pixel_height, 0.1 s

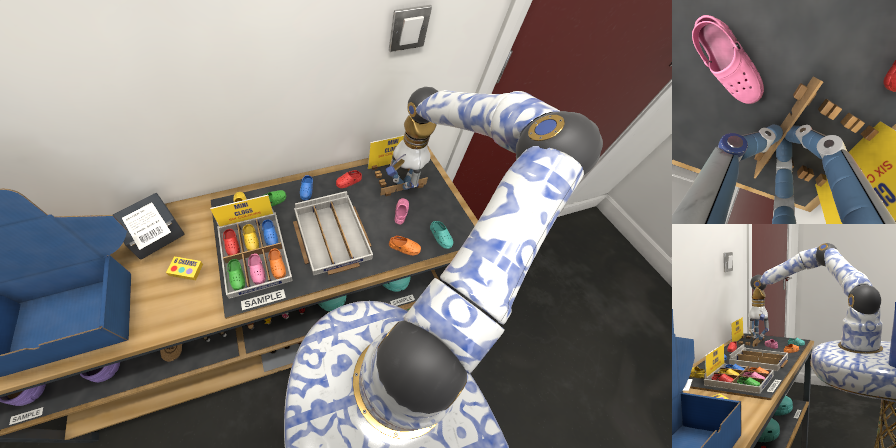R 192 696 610, 0 100 0, -30 0 95, 4, tips 0 -10 148, 7 5 148, -9 6 147. Base. Head -17 56. Camera 733, 0 83 56, 100 0 0

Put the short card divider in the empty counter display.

R404181037500500500496t500513494i490493492m509494493 B500500500
